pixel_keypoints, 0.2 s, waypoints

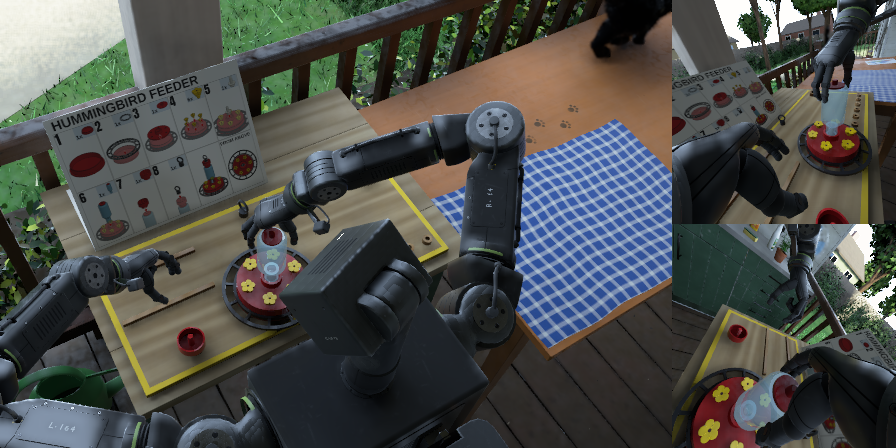R -121 32 1312, -4 59 81, -100 1 -6, 67, tips 13 -1 105, 20 79 105, 5 79 105, -8 34 54, -18 33 50. L -307 111 1260, 42 59 69, -15 79 -59, 50, tips 13 -8 104, 20 -71 105, 5 -70 105, -8 -34 55, -18 -33 50. Base. Camera 1281, 8 -58 -81

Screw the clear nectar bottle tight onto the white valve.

R435465500455507510416538489t500500500i500501500m500500500r500500501l500500500 L292533500328611502338567499t500500500i501500499m500500500r500500500l500500500 B500500500
